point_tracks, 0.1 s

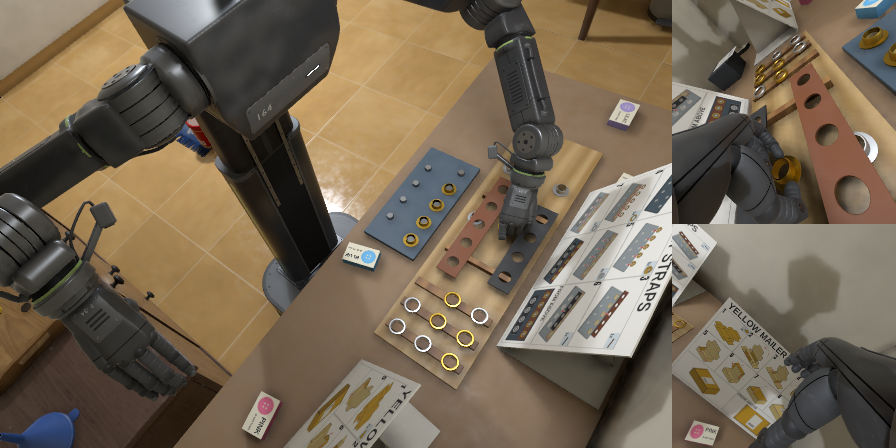R -209 146 541, 17 51 84, 72 52 -46, 81, tips 13 -10 103, 18 89 104, 3 90 105, -11 90 102, -24 88 86. L 364 8 969, 16 51 85, 38 -82 42, 17, tips 14 -18 91, 14 -59 92, 6 -37 57, -8 -33 52, -18 -33 47. Base. Camera 1690, -17 -51 -84
0: (100.0, 310.4, 0.439)
1: (139.2, 318.9, 0.564)
2: (184.9, 373.0, 0.518)
3: (0.013, -0.010, 0.103)
4: (0.018, 0.089, 0.104)
5: (0.003, 0.090, 0.105)
6: (-0.011, 0.090, 0.102)
7: (-0.024, 0.088, 0.086)
10: (514.0, 195.7, 0.867)
11: (506.3, 219.7, 0.977)
12: (502.5, 234.2, 0.961)
13: (0.014, -0.018, 0.091)
14: (0.014, -0.059, 0.092)
15: (0.006, -0.037, 0.057)
16: (-0.008, -0.033, 0.052)
17: (-0.018, -0.033, 0.047)
base: (0.000, 0.000, 0.000)

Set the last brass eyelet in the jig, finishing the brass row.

0: (99.9, 309.8, 0.439)
1: (139.1, 318.6, 0.564)
2: (184.8, 372.7, 0.518)
10: (511.9, 177.8, 0.846)
11: (502.5, 207.0, 0.953)
12: (502.2, 216.2, 0.942)
13: (0.014, -0.024, 0.089)
14: (0.015, -0.051, 0.089)
15: (0.006, -0.037, 0.055)
16: (-0.008, -0.033, 0.050)
17: (-0.017, -0.033, 0.045)
